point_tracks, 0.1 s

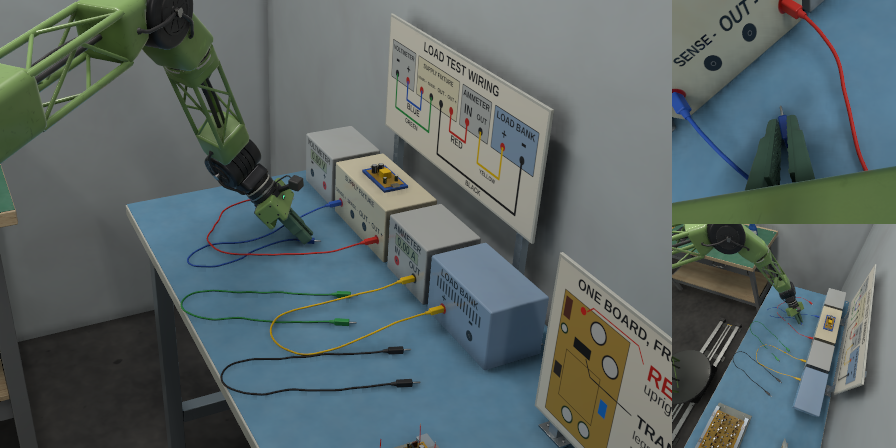R -55 35 1952, 65 69 32, -10 50 -86, 10. Base. Camera 1015, 2 -87 -50
0: (271.8, 200.0, 1.913)
1: (310.3, 235.8, 1.965)
2: (308.5, 243.0, 1.939)
base: (0.000, 0.000, 0.000)

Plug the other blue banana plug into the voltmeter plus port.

0: (271.7, 196.3, 1.909)
1: (310.0, 233.3, 1.956)
2: (308.9, 238.2, 1.939)
